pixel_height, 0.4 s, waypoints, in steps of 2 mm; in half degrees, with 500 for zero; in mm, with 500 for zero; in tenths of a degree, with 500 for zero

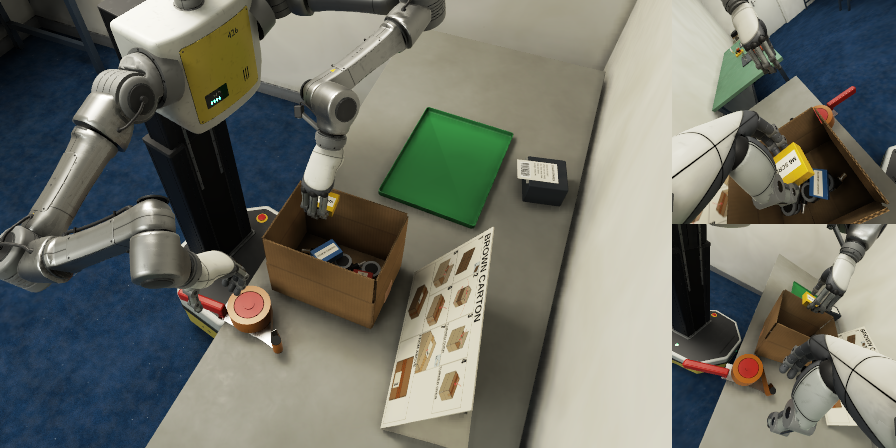R -253 909 506, -12 98 -13, 66 17 73, 60, tips 12 13 134, 25 89 135, 6 89 136, -11 89 131. L -48 918 754, 6 99 14, 35 -15 92, 45, tips 13 -19 134, 25 -80 136, 7 -81 136, -11 -81 131. Base. Camera 1992, -1 80 60, 100 1 0

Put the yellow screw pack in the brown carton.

R212294541500500500500t500500500i500500500m500500500r500500500 L320229476501502501486t501486498i500508499m500504499r500502500 B500500500
